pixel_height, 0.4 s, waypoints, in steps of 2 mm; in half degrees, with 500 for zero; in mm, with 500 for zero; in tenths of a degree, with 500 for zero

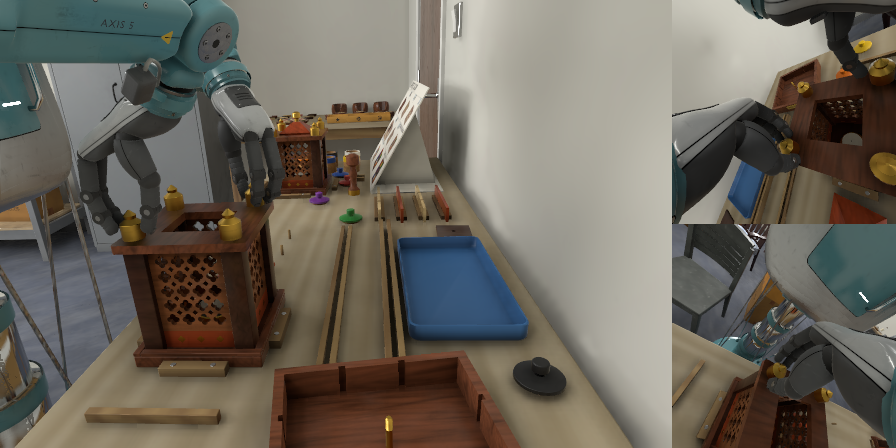R -236 152 463, 0 100 0, -95 0 30, 27, tips 15 26 124, 24 67 126, 6 68 126. L -119 155 566, -1 100 1, -66 -1 75, 27, tips 15 -26 124, 24 -68 125, 6 -68 125. Base. Camera 1153, -2 34 94, 100 5 0

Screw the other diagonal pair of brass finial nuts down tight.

R130220501499454500499t500500500i500500500m500499500 L253190500500452499499t500500500i500500500m500500500 B500500500
